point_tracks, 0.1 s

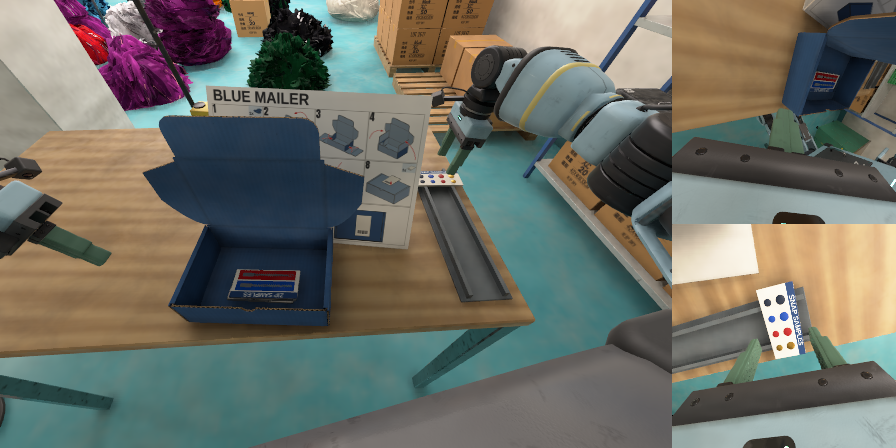R 277 -159 646, -14 64 75, -1 -76 65, 67. L -361 49 394, 56 55 62, 83 -34 -44, 0. Base. Head -13 50. Camera 473, 0 -64 -77
0: (472.6, 112.4, 0.556)
1: (451.9, 170.0, 0.618)
2: (441.7, 148.9, 0.674)
10: (-13.4, 208.7, 0.319)
11: (99.4, 253.3, 0.389)
12: (93.8, 257.0, 0.398)
base: (0.000, 0.000, 0.000)
head: (-0.228, 0.872)

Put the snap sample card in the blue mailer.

0: (470.6, 114.6, 0.559)
1: (450.2, 171.6, 0.621)
2: (440.3, 150.5, 0.678)
10: (-13.5, 208.8, 0.319)
11: (99.4, 253.3, 0.389)
12: (93.8, 257.1, 0.398)
head: (-0.231, 0.872)
